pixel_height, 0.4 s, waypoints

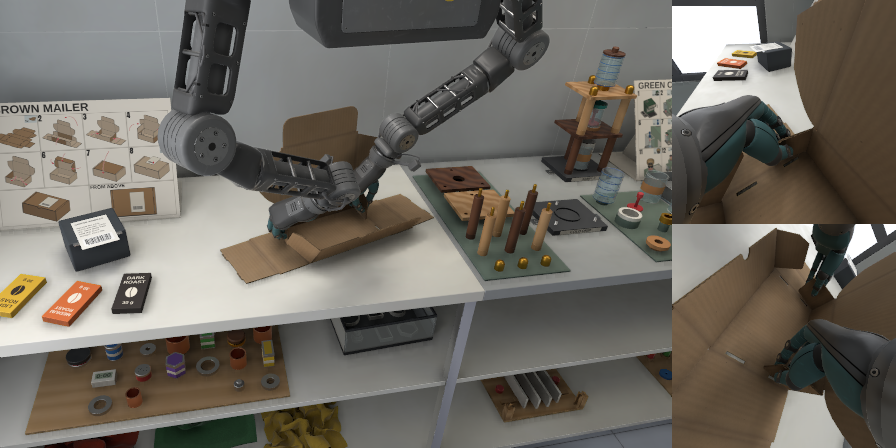R 100 725 1191, 6 95 31, -88 20 -43, 0, tips 15 36 124, 24 49 123, 3 48 123, -12 47 121. L -94 715 1074, -13 85 52, 94 -6 33, 0, tips 16 -39 124, 23 -51 125, 4 -51 125, -12 -50 123. Base. Camera 762, 3 55 84, 100 -5 0

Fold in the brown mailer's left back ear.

R361208032500500500500t501529487i496490495m501494496r500499499 L286224046498481499500t502473487i497513493m501507496r501506497 B500500500
